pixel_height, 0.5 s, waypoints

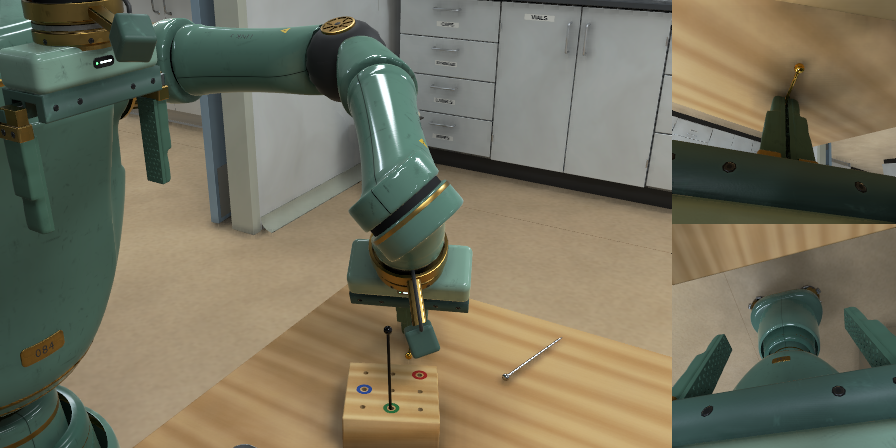R -193 220 559, 0 100 0, -55 0 -83, 110. L 74 414 663, 10 85 52, -98 0 19, 1. Camera 430, -1 41 91, 100 2 0

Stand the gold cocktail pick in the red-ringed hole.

R103189209 L413310028500500500499
